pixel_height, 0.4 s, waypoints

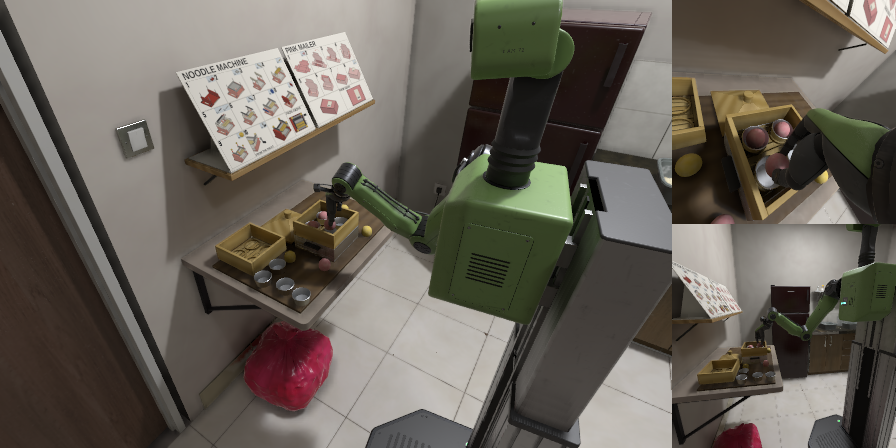R -25 685 1016, -12 99 -8, -12 6 99, 12, tips 15 27 124, 15 65 126, 7 43 68, -10 41 60. Base. Camera 828, 0 57 82, 100 1 0

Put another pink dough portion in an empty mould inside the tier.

R328224121502495502488t500505499i501495499m500500500r500500501 B500500500
